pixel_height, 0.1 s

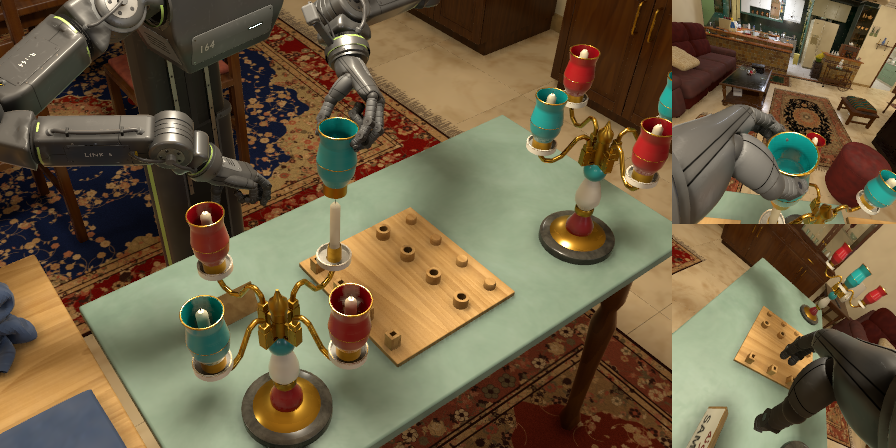R -174 839 987, 0 100 0, 91 0 42, 69, tips 12 -2 105, 20 79 106, 5 80 105, -8 33 56, -18 33 50. L 2 597 849, -44 62 -65, -83 0 56, 45, tips 13 -10 104, 20 -68 105, 5 -67 105, -8 -36 47, -18 -35 43. Base. Camera 1090, 0 67 74, 100 1 0

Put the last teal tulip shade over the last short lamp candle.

R239203251500500500501t500500500i500500500m500500500r500500499l500500500 L335145478499500500485t502481497i499510499m500508499r500501500l500500500 B500500500
